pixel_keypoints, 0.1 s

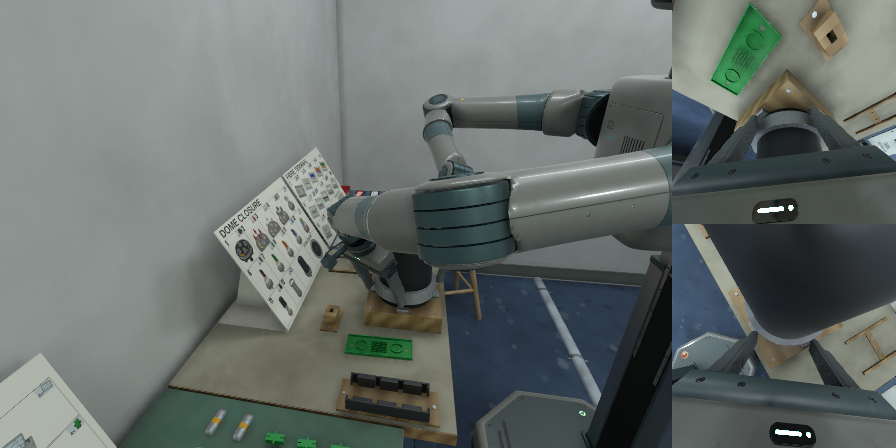R 234 122 957, -29 94 16, -64 -32 70, 97. L 119 167 873, 37 71 60, -64 -27 72, 97. Base. Camera 601, -4 -91 -41

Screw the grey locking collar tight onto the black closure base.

R611515460603592464580561481 L523539550535574536553608525 B500500500
